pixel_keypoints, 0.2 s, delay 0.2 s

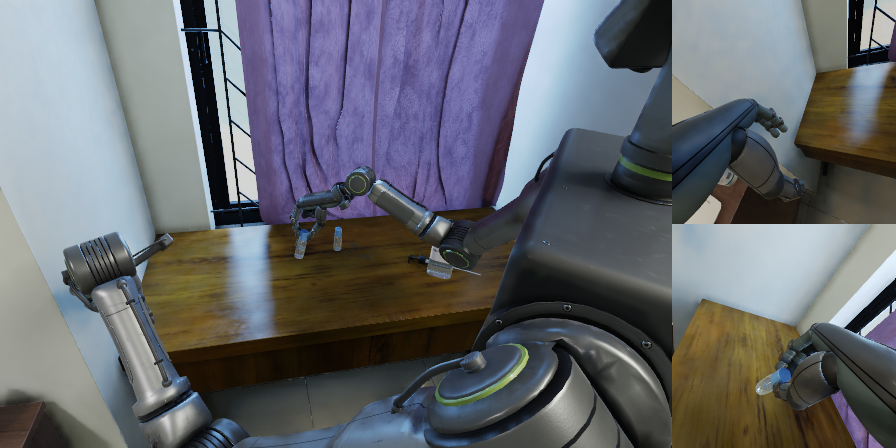R -95 27 1184, -26 83 49, -93 -35 11, 16, tips 17 39 147, 28 73 149, 7 72 149, -12 51 67, -26 49 60. L -402 162 768, 6 74 67, 77 39 -50, 85, tips 18 -6 148, 28 -108 149, 7 -108 149, -12 -48 78, -26 -46 71. Camera 1638, 4 -84 -54

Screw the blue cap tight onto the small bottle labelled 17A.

R450482443441533449435533436t501516495i498490497m500493497r500500500l500500500 L308562631351617643329580632t500496500i501505500m500504500r500501500l500500501
